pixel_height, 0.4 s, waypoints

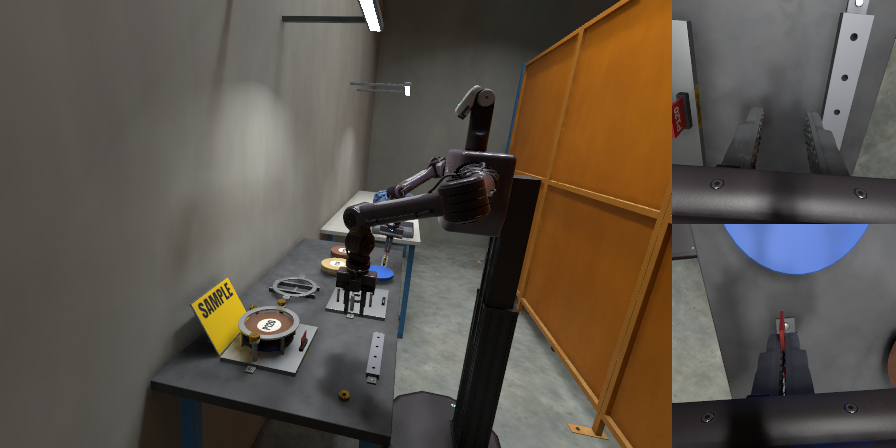R 287 523 1558, -9 100 -1, -98 -9 20, 2. L 88 492 895, 0 100 0, 98 0 -21, 34. Base. Camera 624, 2 25 97, 100 -7 0

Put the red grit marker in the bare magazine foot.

R387260102498499511498 L353309133500500500500 B500500500
